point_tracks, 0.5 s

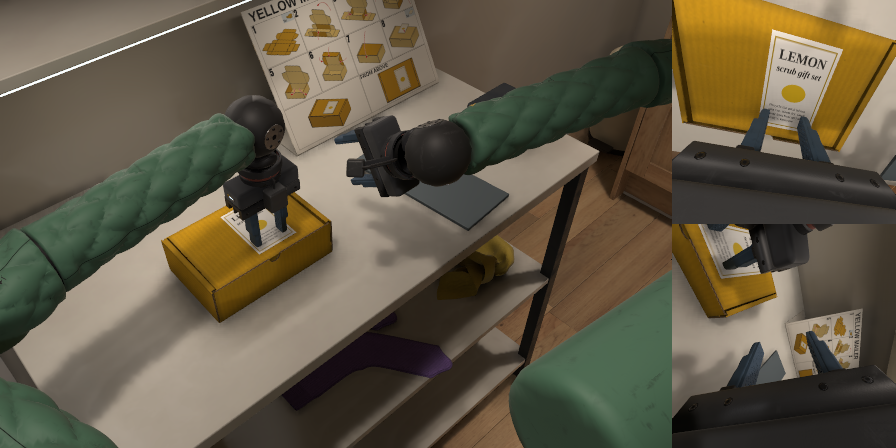R 25 -103 1048, -53 -4 85, -38 -88 -28, 60. L -111 11 1078, 3 72 69, 76 -46 45, 40. Camera 841, -3 -72 -69
0: (396.6, 155.1, 0.946)
1: (359.9, 181.2, 1.059)
2: (341.3, 135.3, 1.037)
10: (259.5, 173.4, 0.995)
11: (282.1, 221.4, 1.091)
12: (252.4, 238.6, 1.064)

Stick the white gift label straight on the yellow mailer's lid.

0: (396.9, 155.0, 0.944)
1: (360.1, 181.1, 1.057)
2: (341.5, 135.2, 1.035)
10: (224.4, 163.9, 0.902)
11: (258.8, 213.9, 1.003)
12: (213.3, 239.7, 0.966)
